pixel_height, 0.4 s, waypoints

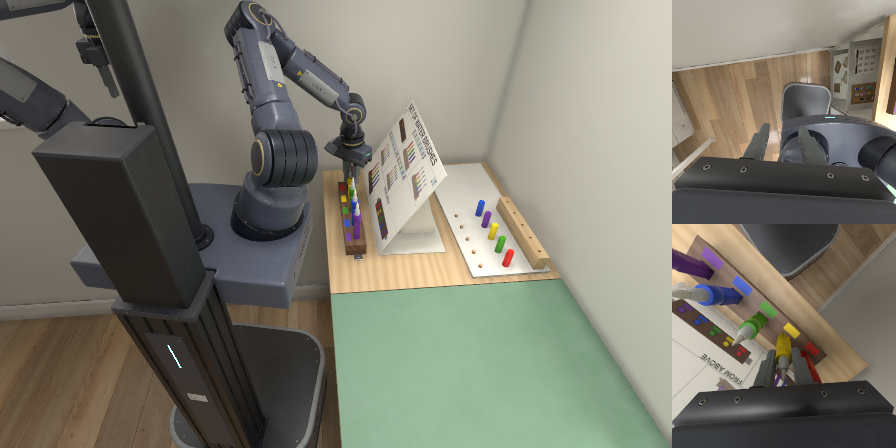R 33 691 976, -1 100 0, -78 -1 62, 21. L -517 383 913, 0 100 0, 99 0 -15, 40. Base. Camera 806, -1 67 74, 100 2 0

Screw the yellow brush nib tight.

R350178114500540500490 L123091422500500500500 B500500500
